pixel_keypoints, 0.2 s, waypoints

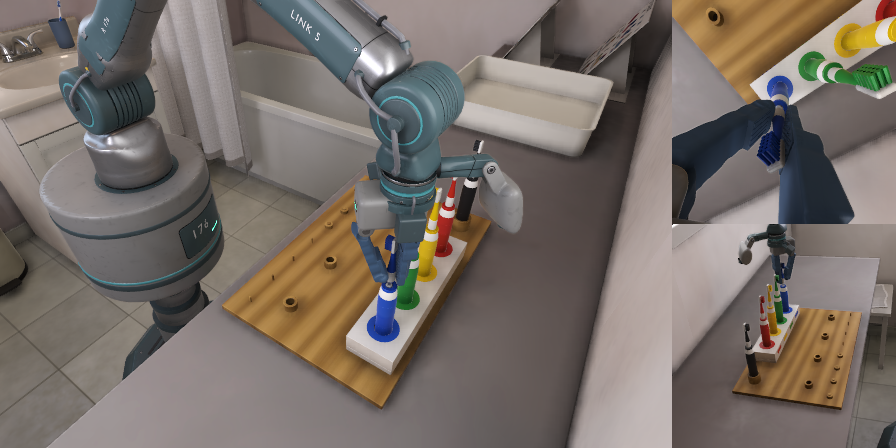R 85 68 575, 1 75 66, 100 -6 6, 12. Camera 616, 0 -76 -65

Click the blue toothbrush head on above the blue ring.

R566478510550575509564574508
